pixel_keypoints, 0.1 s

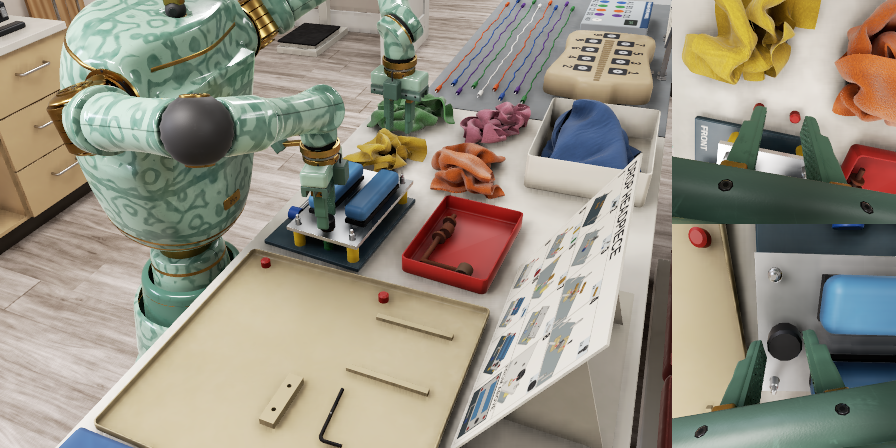R -18 -16 1160, 7 82 57, 26 -57 78, 36. L 135 -212 1354, 5 81 58, 87 25 -43, 34. Base. Camera 737, -6 -82 -57

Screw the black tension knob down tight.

R484406504490503502488477504 L562272500 B500500500
